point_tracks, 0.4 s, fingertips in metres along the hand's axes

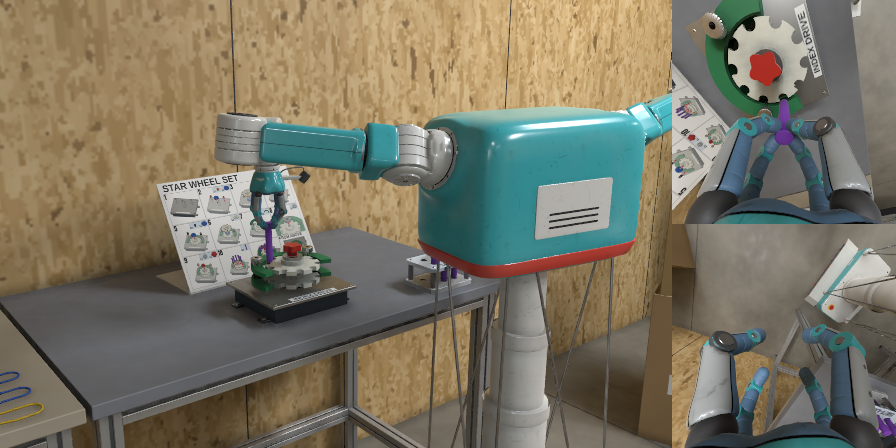R 633 -10 1957, 2 97 26, -96 8 -25, 56, tips 0 -35 123, 34 0 123, 0 35 123, -34 0 123. L -157 -1 1690, 1 97 24, 86 12 -50, 13, tips 0 13 122, 13 0 122, 0 -14 122, -14 0 122. Base. Camera 1494, 0 -97 -25
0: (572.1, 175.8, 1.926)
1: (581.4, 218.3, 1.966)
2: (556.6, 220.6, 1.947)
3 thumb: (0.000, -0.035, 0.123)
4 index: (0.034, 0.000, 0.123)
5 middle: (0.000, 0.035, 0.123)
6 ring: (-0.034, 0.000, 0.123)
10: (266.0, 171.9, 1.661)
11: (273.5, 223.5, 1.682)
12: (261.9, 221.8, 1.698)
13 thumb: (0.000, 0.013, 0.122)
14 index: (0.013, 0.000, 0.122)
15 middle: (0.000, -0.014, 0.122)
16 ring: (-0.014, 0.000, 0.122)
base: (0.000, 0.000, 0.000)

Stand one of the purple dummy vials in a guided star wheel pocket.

0: (572.1, 175.8, 1.926)
1: (581.4, 218.3, 1.966)
2: (556.8, 220.6, 1.947)
4 index: (0.035, 0.000, 0.123)
5 middle: (0.000, 0.034, 0.123)
6 ring: (-0.034, 0.000, 0.124)
10: (268.5, 177.2, 1.663)
11: (273.1, 228.2, 1.689)
12: (266.0, 227.0, 1.699)
13 thumb: (0.000, -0.004, 0.112)
14 index: (-0.009, -0.001, 0.108)
15 middle: (-0.001, 0.012, 0.104)
16 ring: (0.011, -0.001, 0.106)
